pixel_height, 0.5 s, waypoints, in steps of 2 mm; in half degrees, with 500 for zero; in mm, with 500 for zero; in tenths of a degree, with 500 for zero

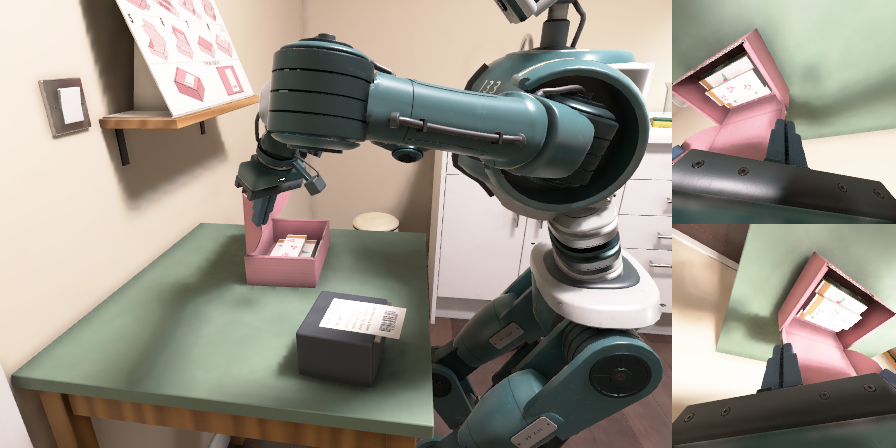R -117 279 985, -39 89 -23, 54 3 -84, 2. L -145 280 736, -33 90 29, -70 -2 -71, 2. Base. Camera 1217, -1 37 93, 100 2 0

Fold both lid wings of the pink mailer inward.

R297187464491585518498 L278216462509417516498 B500500500
